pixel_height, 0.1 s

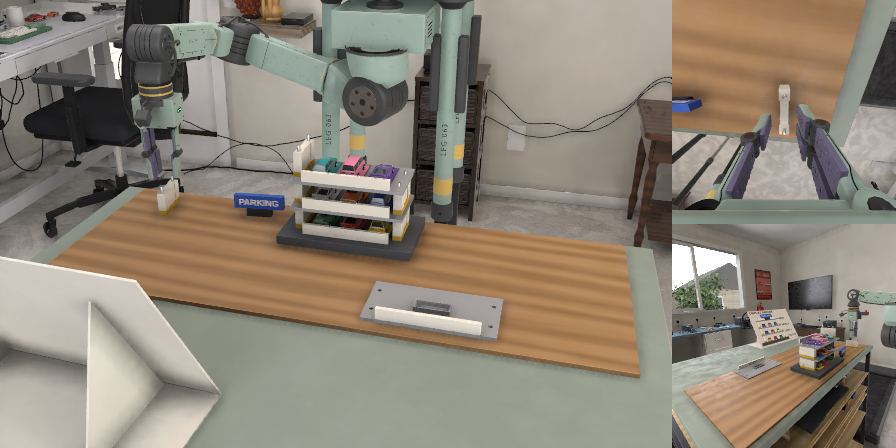R -343 551 1364, 0 100 0, -98 0 18, 32. Base. Camera 646, 0 45 90, 100 1 0

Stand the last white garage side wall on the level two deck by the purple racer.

R165176076 B500500500
